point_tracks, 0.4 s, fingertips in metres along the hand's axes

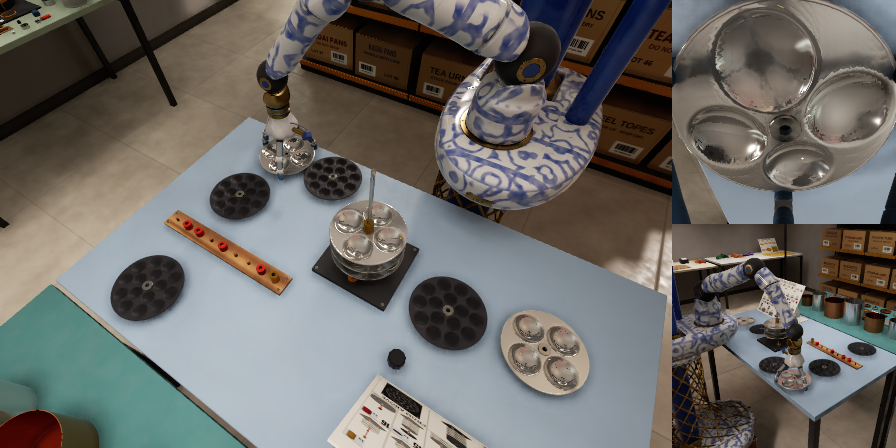R -144 -203 1036, 2 58 81, -91 34 -22, 142, tips 0 -85 144, 75 43 143, -74 42 144. Base. Camera 1515, -3 -58 -82
0: (279.9, 120.6, 0.939)
1: (311.6, 145.9, 1.054)
2: (259.6, 162.4, 1.018)
3 thumb: (0.000, -0.085, 0.144)
4 index: (0.075, 0.043, 0.143)
5 middle: (-0.074, 0.042, 0.144)
base: (0.000, 0.000, 0.000)

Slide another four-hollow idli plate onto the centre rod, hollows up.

0: (279.1, 116.6, 0.927)
1: (310.9, 142.7, 1.042)
2: (259.0, 159.0, 1.008)
3 thumb: (0.000, -0.080, 0.146)
4 index: (0.066, 0.038, 0.147)
5 middle: (-0.066, 0.038, 0.146)
